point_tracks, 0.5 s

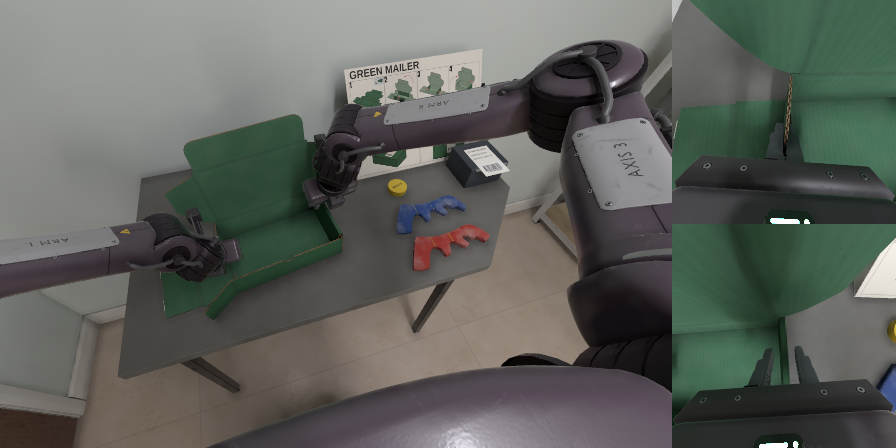R -31 -56 742, -17 26 95, 91 -34 26, 30. L -277 72 738, -16 5 99, 96 -24 16, 2. Base. Head -17 53. Camera 649, 0 -60 -80
0: (330.3, 181.8, 0.628)
1: (313.2, 203.8, 0.736)
2: (331.7, 197.3, 0.749)
10: (210.0, 254.7, 0.619)
11: (227.1, 251.1, 0.739)
12: (217.8, 253.5, 0.736)
base: (0.000, 0.000, 0.000)
head: (-0.301, 0.920)

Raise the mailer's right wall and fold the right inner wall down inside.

0: (331.2, 201.9, 0.679)
1: (315.2, 215.1, 0.790)
2: (329.0, 210.2, 0.800)
10: (209.6, 258.6, 0.630)
11: (225.1, 255.7, 0.750)
12: (216.8, 257.9, 0.746)
